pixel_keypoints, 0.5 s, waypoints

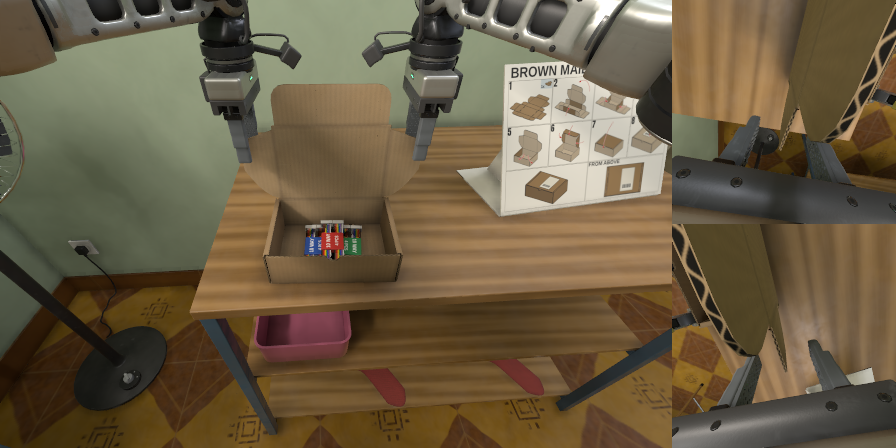R 136 -138 494, 0 74 67, -2 -67 74, 57. L -148 -133 491, -1 75 67, 2 67 -74, 56. Base. Head 0 42. Camera 411, 0 -74 -67

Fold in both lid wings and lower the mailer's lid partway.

R583264501571383544569375460 L405266500418387544421379459 B500500500
